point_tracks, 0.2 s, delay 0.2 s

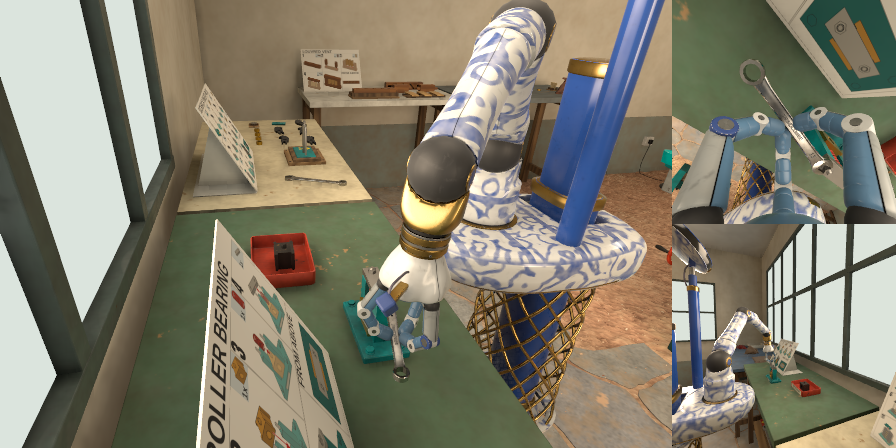R 91 160 577, -11 88 46, -46 -45 76, 7, tips 0 -8 133, 17 10 134, -7 2 132. Base. Camera 508, 2 -89 -46
0: (416.7, 266.0, 0.523)
1: (405.6, 343.9, 0.567)
2: (394.3, 331.1, 0.588)
3: (0.000, -0.008, 0.133)
4: (0.017, 0.010, 0.134)
5: (-0.007, 0.002, 0.132)
base: (0.000, 0.000, 0.000)

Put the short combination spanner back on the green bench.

0: (418.6, 267.3, 0.518)
1: (405.7, 344.1, 0.565)
2: (397.2, 334.6, 0.580)
3: (0.000, -0.005, 0.130)
4: (0.011, 0.006, 0.130)
5: (-0.002, 0.000, 0.129)
